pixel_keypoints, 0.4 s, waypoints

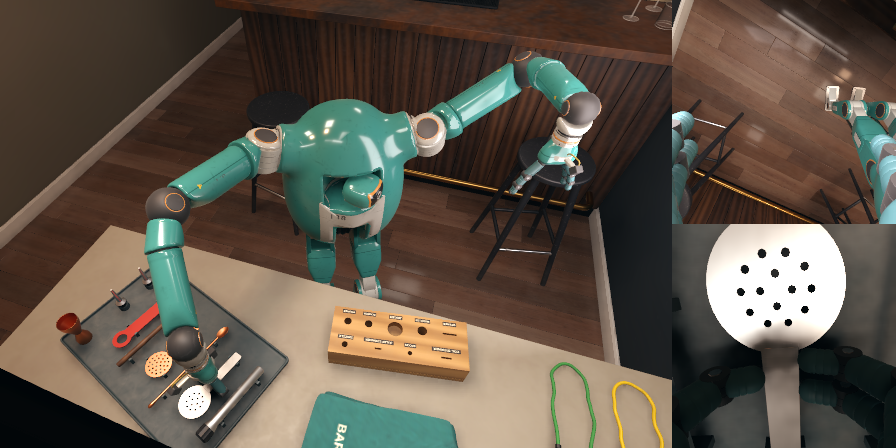R -316 407 1020, 1 66 75, -80 -45 40, 21, tips 0 -21 130, 12 17 131, -12 17 131. L 541 -101 1058, 1 65 76, -99 13 -10, 126, tips 0 75 145, 12 -74 147, -12 -74 147. Base. Camera 1048, -1 -65 -76

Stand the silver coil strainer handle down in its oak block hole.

R364709500379741503373732497t500507496i500494498m500495498 L721388500 B500500500
